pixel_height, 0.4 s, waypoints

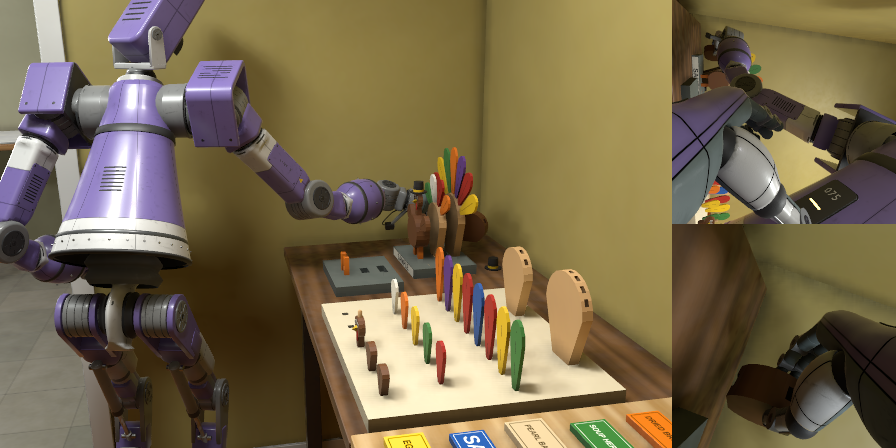R 335 510 1850, 78 32 -54, 58 -2 82, 29, tips 16 23 124, 23 67 126, 7 68 126, -10 42 56. L -478 404 1615, 39 -70 -60, -86 -4 -51, 96, tips 15 12 123, 21 -106 124, 4 -106 125, -13 -107 122. Base. Camera 583, -1 27 96, 100 3 0

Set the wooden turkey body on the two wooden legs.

R444214083498480497485t502525492i498486496m499486495r500500500 L141212178 B500500500
